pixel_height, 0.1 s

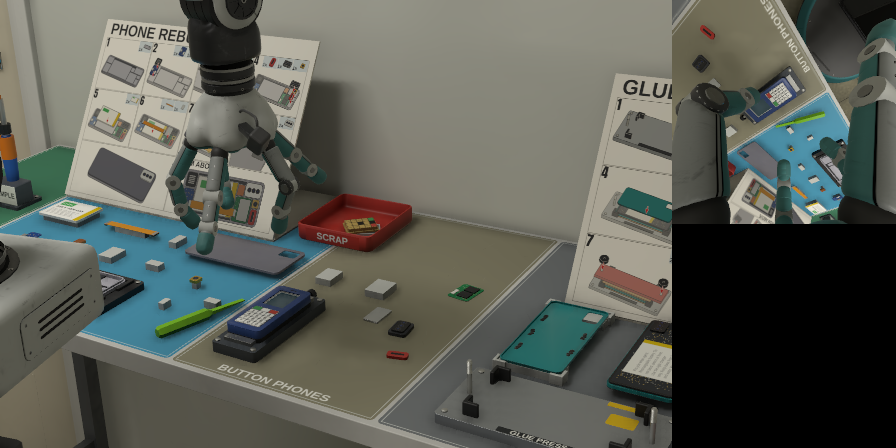R -131 475 1173, 0 100 1, -85 0 53, 90, tips 0 -53 147, 109 -36 133, 32 43 146, -31 43 146, -112 -36 130. Base. Camera 644, -2 39 92, 100 4 0

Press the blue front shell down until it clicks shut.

R237211171500500500501t500500500i504499496m500500500r500500500l500500501 B500500500
